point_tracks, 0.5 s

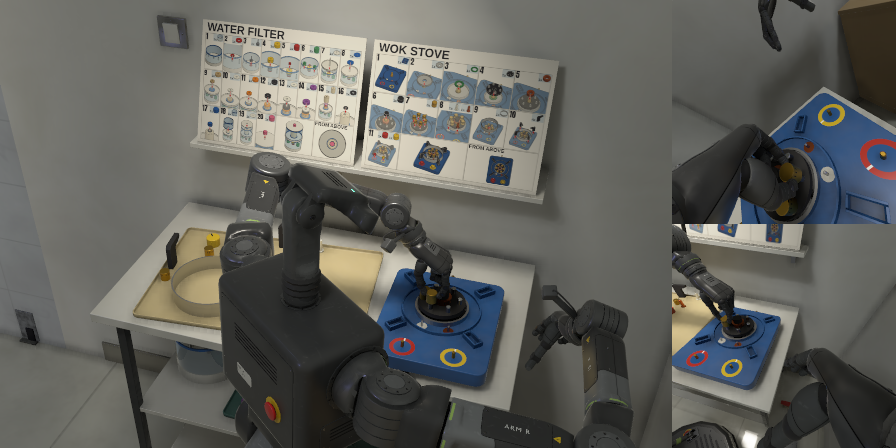R 407 254 1614, -50 67 56, 36 -42 83, 96, tips 15 -12 123, 21 106 124, 4 106 125, -13 107 122, -28 104 102. L 229 162 1879, 0 83 56, -92 -21 33, 11, tips 15 -29 124, 15 -64 125, 6 -45 62, -10 -42 56, -22 -42 51. Base. Camera 1309, 0 -83 -56
0: (573.0, 312.0, 1.548)
1: (529.4, 363.6, 1.566)
2: (538.2, 332.2, 1.663)
3: (0.015, -0.012, 0.123)
4: (0.021, 0.106, 0.124)
5: (0.004, 0.106, 0.125)
6: (-0.013, 0.107, 0.122)
7: (-0.028, 0.104, 0.102)
10: (434.6, 250.3, 1.812)
11: (425.1, 289.7, 1.884)
12: (437.6, 292.8, 1.874)
13: (0.015, -0.029, 0.124)
14: (0.015, -0.064, 0.125)
15: (0.006, -0.045, 0.062)
16: (-0.010, -0.042, 0.056)
17: (-0.022, -0.042, 0.051)
base: (0.000, 0.000, 0.000)

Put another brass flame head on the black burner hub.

0: (572.8, 311.9, 1.548)
1: (529.2, 363.5, 1.566)
2: (538.0, 332.1, 1.663)
10: (434.9, 252.4, 1.814)
11: (426.6, 291.6, 1.886)
12: (434.6, 293.8, 1.880)
13: (0.016, -0.042, 0.120)
14: (0.017, -0.052, 0.121)
15: (0.006, -0.045, 0.063)
17: (-0.021, -0.041, 0.051)
